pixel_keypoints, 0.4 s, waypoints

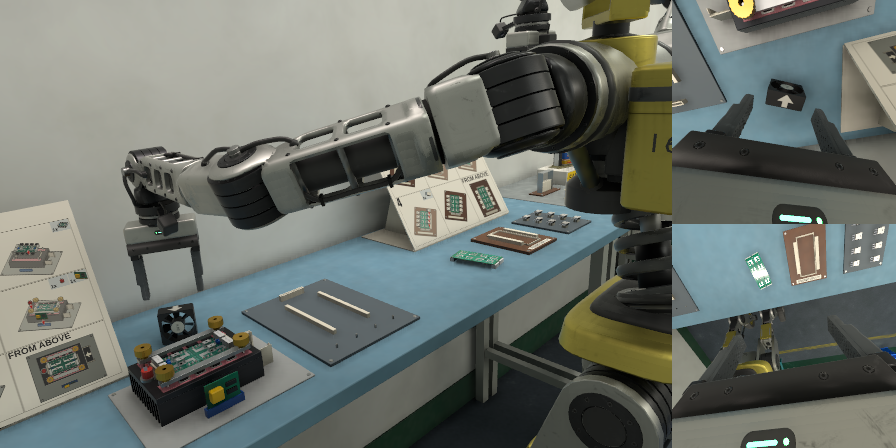R 397 -266 1023, 7 96 28, 75 -24 62, 110. L -280 109 856, 8 96 28, -96 15 -22, 78. Base. Camera 428, -7 -96 -28

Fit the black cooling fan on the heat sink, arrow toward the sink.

R693213500 L329533519312637519369621519 B500500500
